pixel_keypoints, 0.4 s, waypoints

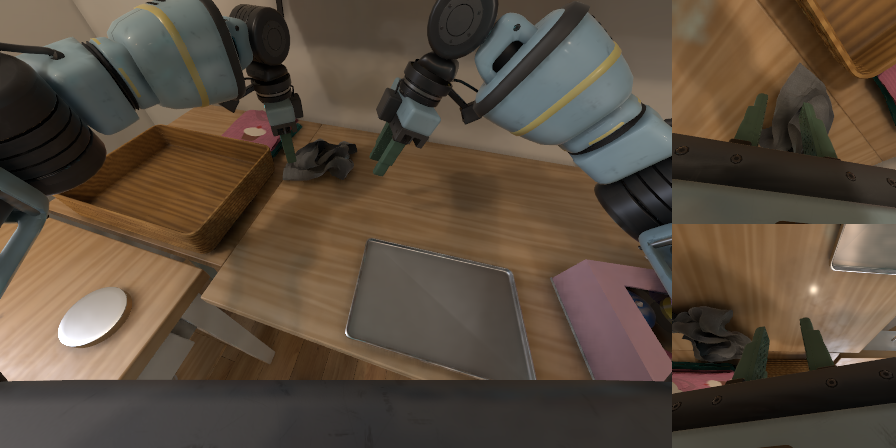R 80 -117 418, -34 59 73, 4 79 -61, 35. L -107 -167 514, 5 61 79, -30 -75 59, 36. Base. Head 0 52. Camera 400, 0 -62 -79

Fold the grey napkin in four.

R553320658523391623527415634 L442319529453387525447408526 B500500500 E500500
